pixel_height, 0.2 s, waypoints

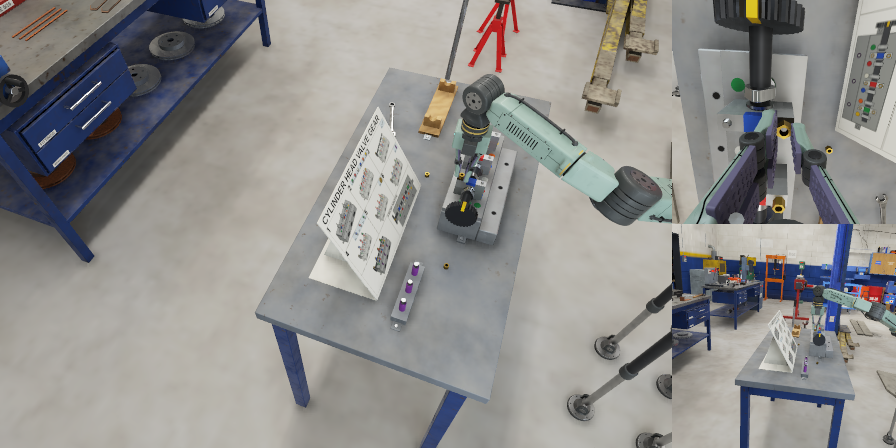R 309 927 866, 0 100 -1, -95 0 32, 12. Base. Camera 1107, -2 80 60, 100 3 0

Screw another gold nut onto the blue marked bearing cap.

R462170180500559500495
